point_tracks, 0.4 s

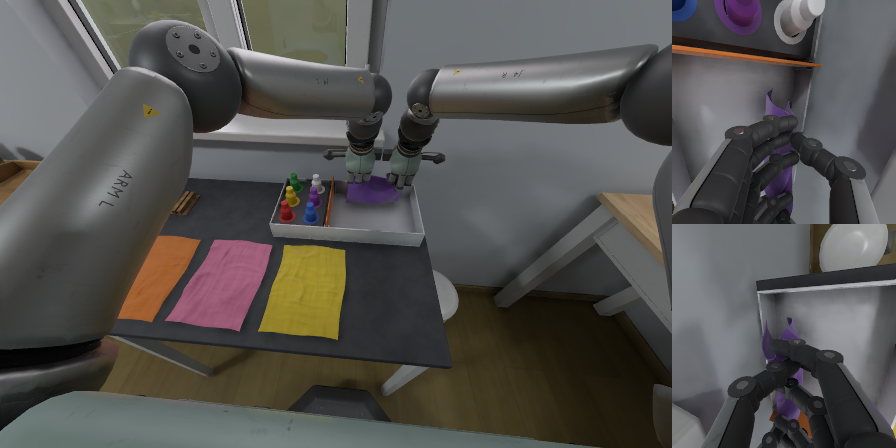R 183 -136 703, 4 33 94, -6 94 -33, 0, tips 0 8 139, 23 -5 141, 0 20 146, -23 -13 140. L 68 -142 711, 4 34 94, 7 -94 33, 0, tips 0 16 143, 23 5 141, 0 0 145, -23 12 140. Base. Head 5 48. Camera 570, 0 -67 -75
0: (405.2, 153.7, 0.590)
1: (395.6, 175.1, 0.706)
2: (395.7, 180.9, 0.700)
3: (0.000, 0.008, 0.139)
4: (0.023, -0.005, 0.141)
5: (0.000, 0.020, 0.146)
6: (-0.023, -0.013, 0.140)
10: (359.7, 152.1, 0.598)
11: (357.4, 173.6, 0.714)
12: (357.1, 179.4, 0.708)
13: (0.000, 0.016, 0.143)
14: (0.023, 0.005, 0.141)
15: (0.000, 0.000, 0.145)
16: (-0.023, 0.012, 0.140)
base: (0.000, 0.000, 0.000)
head: (0.086, 0.838)

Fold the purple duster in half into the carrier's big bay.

0: (405.1, 163.0, 0.584)
1: (395.3, 185.3, 0.699)
2: (395.5, 191.1, 0.691)
3: (0.000, 0.020, 0.131)
4: (0.023, -0.004, 0.141)
5: (0.000, 0.005, 0.141)
10: (359.1, 161.0, 0.593)
11: (356.6, 183.6, 0.707)
12: (356.4, 189.3, 0.699)
13: (0.000, -0.002, 0.133)
15: (0.000, 0.013, 0.139)
16: (-0.023, 0.013, 0.140)
